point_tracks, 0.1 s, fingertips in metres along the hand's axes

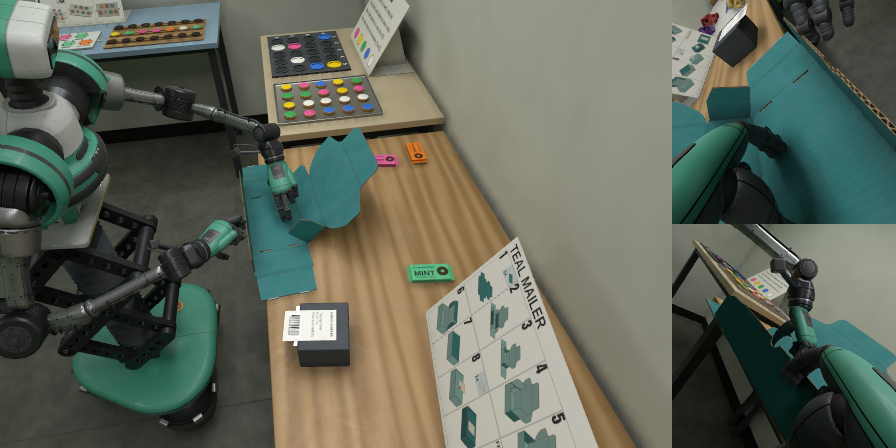R -278 45 1191, 28 27 92, 40 -91 15, 76, tips 15 1 124, 24 92 126, 7 92 125, -10 40 66, -21 39 59. L -160 -52 1327, 11 70 71, -29 -66 69, 85, tips 15 2 125, 23 -97 126, 6 -98 125, -10 -41 66, -22 -39 59. Base. Camera 1706, -3 -71 -70
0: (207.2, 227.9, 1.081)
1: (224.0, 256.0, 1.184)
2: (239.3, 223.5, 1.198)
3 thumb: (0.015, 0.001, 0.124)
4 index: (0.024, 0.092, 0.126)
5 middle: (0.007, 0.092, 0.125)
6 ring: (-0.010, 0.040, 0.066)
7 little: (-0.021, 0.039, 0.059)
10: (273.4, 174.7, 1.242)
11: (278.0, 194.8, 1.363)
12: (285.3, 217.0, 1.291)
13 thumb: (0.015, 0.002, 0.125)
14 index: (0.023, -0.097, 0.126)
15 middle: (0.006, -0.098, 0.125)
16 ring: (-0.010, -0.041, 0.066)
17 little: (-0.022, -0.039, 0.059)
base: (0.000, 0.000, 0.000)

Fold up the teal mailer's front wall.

0: (220.1, 218.2, 1.081)
1: (230.5, 253.1, 1.173)
2: (249.1, 221.8, 1.201)
3 thumb: (0.015, 0.002, 0.124)
4 index: (0.024, 0.092, 0.125)
5 middle: (0.006, 0.097, 0.126)
10: (273.8, 179.0, 1.248)
11: (278.2, 198.8, 1.366)
12: (284.6, 218.8, 1.306)
13 thumb: (0.015, -0.007, 0.126)
14 index: (0.024, -0.094, 0.126)
15 middle: (0.006, -0.092, 0.125)
16 ring: (-0.010, -0.041, 0.063)
17 little: (-0.021, -0.039, 0.057)
